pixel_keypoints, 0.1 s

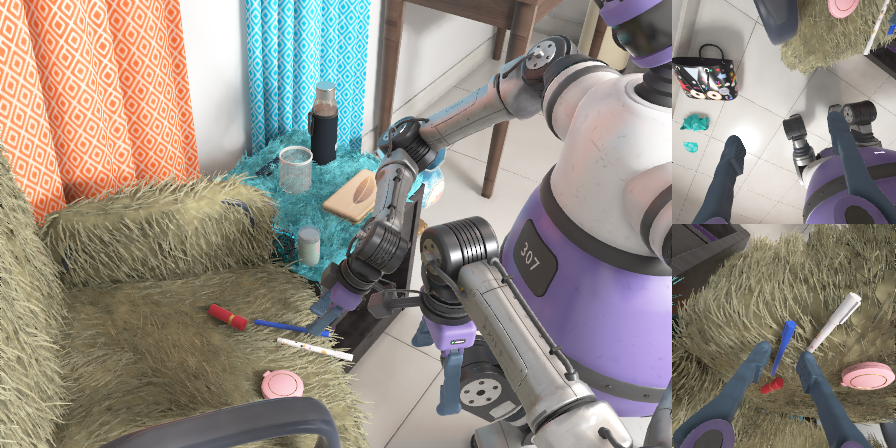R -33 171 1288, -52 63 58, -12 61 -78, 34. L 131 194 933, -4 78 62, -19 -61 77, 100. Camera 1054, 4 -78 -62

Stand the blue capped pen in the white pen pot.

R516585506483631503479656509 L610621500
